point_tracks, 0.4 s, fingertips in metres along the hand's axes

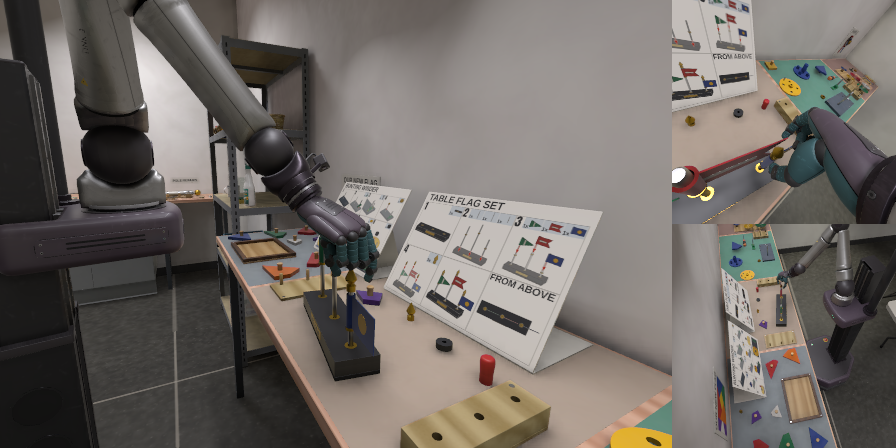R 26 80 546, 14 93 33, 85 6 -53, 28, tips 16 17 124, 15 76 125, 6 43 73, -10 41 63, -22 39 58. Base. Camera 353, 0 -98 -19
0: (341.2, 202.0, 0.507)
1: (338.5, 269.1, 0.559)
2: (363.8, 273.0, 0.533)
3 thumb: (0.016, 0.017, 0.124)
4 index: (0.015, 0.076, 0.125)
5 middle: (0.006, 0.043, 0.073)
6 ring: (-0.010, 0.041, 0.063)
7 little: (-0.022, 0.039, 0.058)
base: (0.000, 0.000, 0.000)

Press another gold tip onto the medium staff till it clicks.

0: (341.0, 184.1, 0.502)
1: (338.4, 253.5, 0.554)
2: (363.9, 256.7, 0.528)
3 thumb: (0.016, 0.016, 0.124)
5 middle: (0.006, 0.043, 0.074)
6 ring: (-0.010, 0.041, 0.065)
7 little: (-0.021, 0.039, 0.059)
